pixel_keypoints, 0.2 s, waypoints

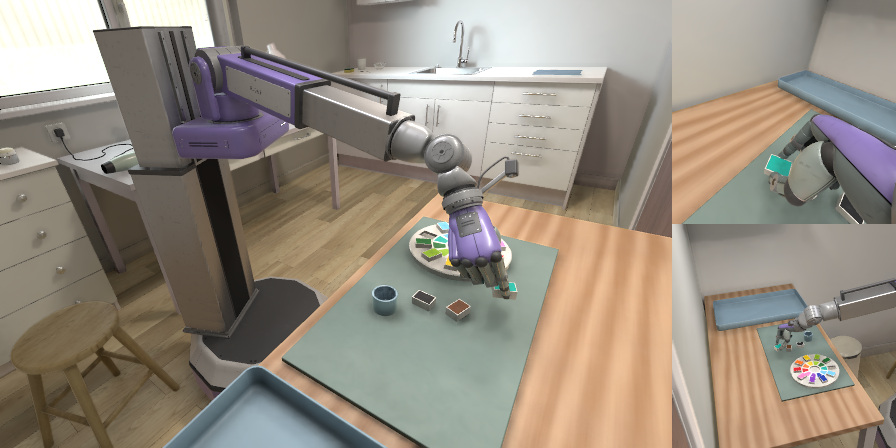R 270 99 562, 48 82 31, -29 48 -83, 3, tips 15 29 122, 16 63 122, 7 31 72, -8 28 66, -17 30 58. Base. Camera 1245, -6 -87 -48

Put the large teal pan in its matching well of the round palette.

R627478552653563539652572548t501513497i501489498m500501498r500500498l500500501 B500500500
